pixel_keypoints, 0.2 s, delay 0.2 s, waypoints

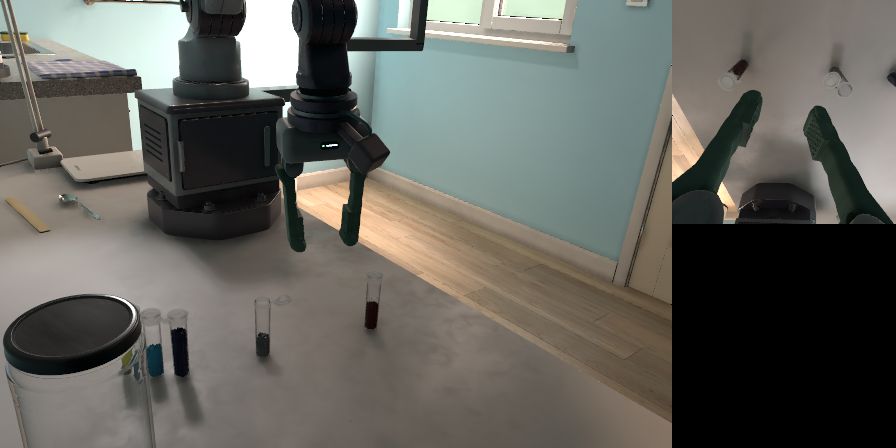R -14 8 583, -2 89 46, -96 11 -24, 40. Camera 371, 4 -92 -38

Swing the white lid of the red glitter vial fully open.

R561354565557507558515513528
